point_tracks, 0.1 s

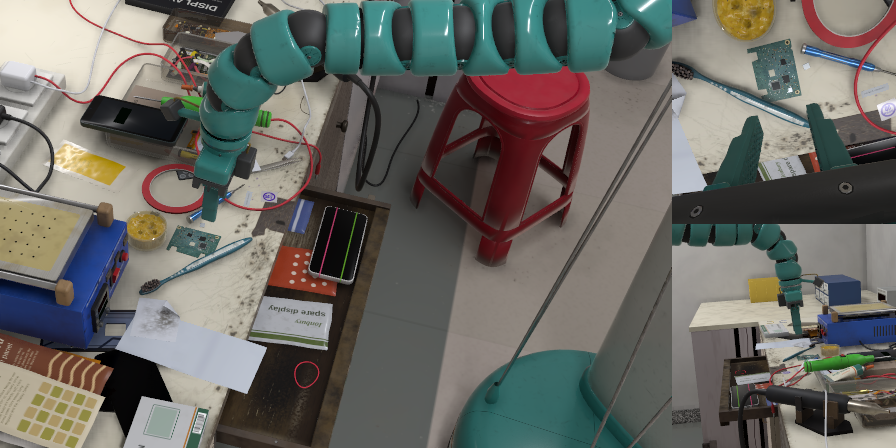R -176 -33 1459, -19 66 73, 23 -69 69, 40. Camera 1139, 11 -69 -72
0: (223.0, 140.9, 1.371)
1: (207.3, 214.5, 1.438)
2: (220.3, 186.7, 1.479)

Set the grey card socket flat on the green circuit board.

0: (223.0, 140.1, 1.373)
1: (207.2, 213.6, 1.439)
2: (220.2, 185.9, 1.481)
